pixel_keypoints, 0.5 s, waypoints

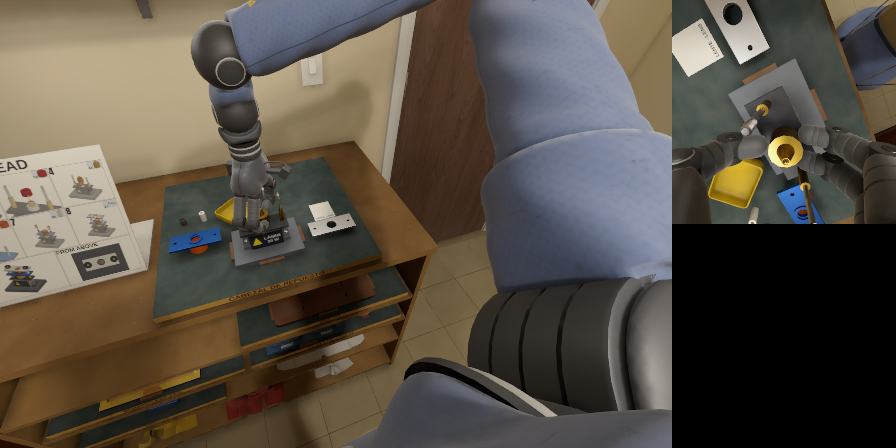R -176 -12 701, 0 71 70, -19 69 -70, 31, tips 0 -29 158, 15 24 160, -15 25 161. Base. Camera 589, 0 -71 -70

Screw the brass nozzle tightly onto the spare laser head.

R415431499419483495432501504t500501500i500502500m500501500 B500500500
